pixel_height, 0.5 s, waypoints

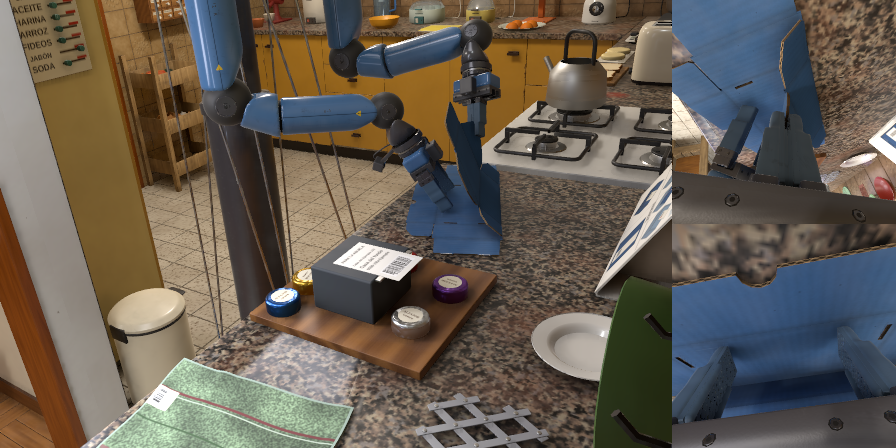R 194 520 1198, 53 84 -10, 20 -1 98, 93. L 285 423 1316, -8 85 -52, 74 -30 -60, 3. Base. Camera 542, -3 43 90, 100 8 0

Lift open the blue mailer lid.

R445198011499500502501 L495127128504447554533 B500500500
